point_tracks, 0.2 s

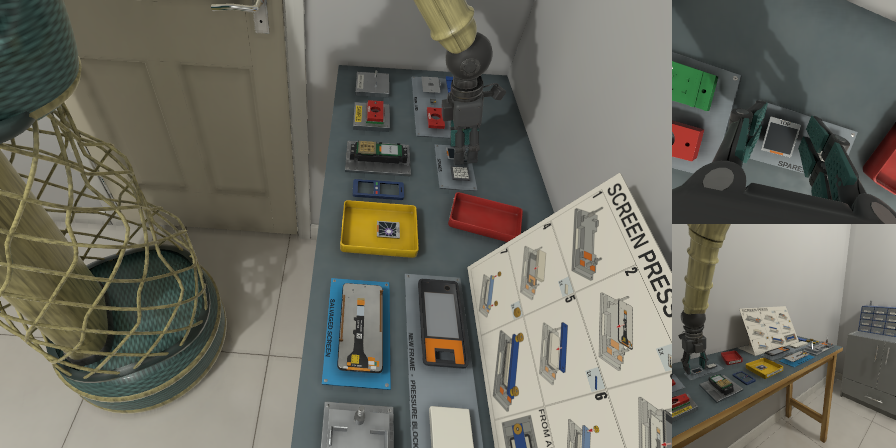R 297 -177 1002, 18 63 75, -4 77 -64, 54. Base. Camera 680, 3 -64 -77
0: (465.0, 103.4, 0.912)
1: (460.2, 136.6, 1.026)
2: (465.0, 157.5, 0.978)
base: (0.000, 0.000, 0.000)

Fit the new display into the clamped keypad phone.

0: (465.1, 103.7, 0.912)
1: (460.9, 139.3, 1.020)
2: (464.5, 155.2, 0.984)
